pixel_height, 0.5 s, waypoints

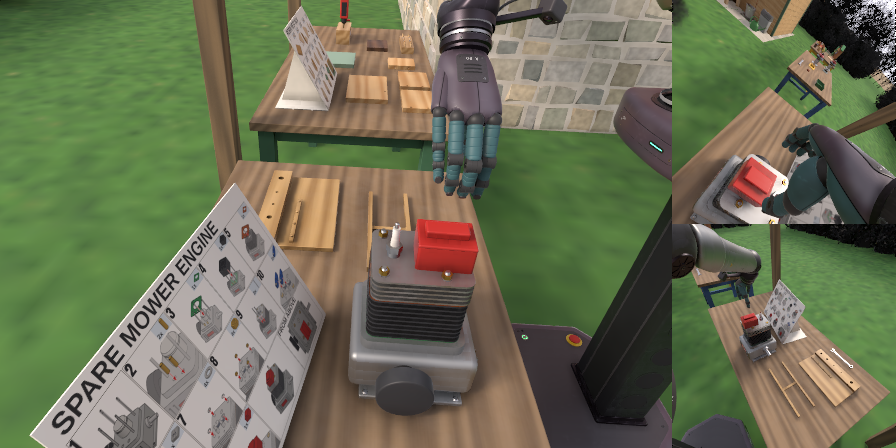R 169 267 491, 0 100 1, -4 1 -100, 77, tips 16 1 125, 20 92 125, 4 93 125, -12 93 122, -28 94 107. Base. Camera 628, 1 59 81, 100 -3 0

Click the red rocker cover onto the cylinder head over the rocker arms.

done
